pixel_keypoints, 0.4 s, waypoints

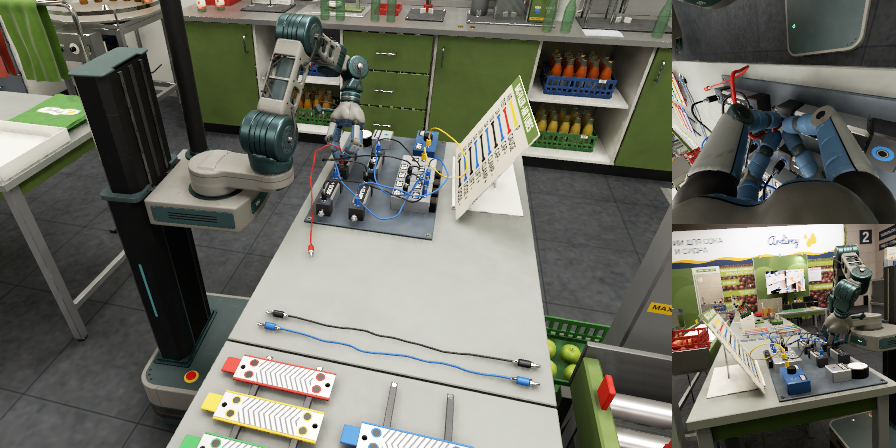R 21 -203 1408, -13 99 3, 83 10 54, 8, tips 0 -18 156, 10 0 152, 0 9 152, -18 0 156. Base. Camera 1584, -1 -81 -59

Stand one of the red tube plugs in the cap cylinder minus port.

R511339500499396497512400504t500494501i514500505m500515505r494500501 B500500500
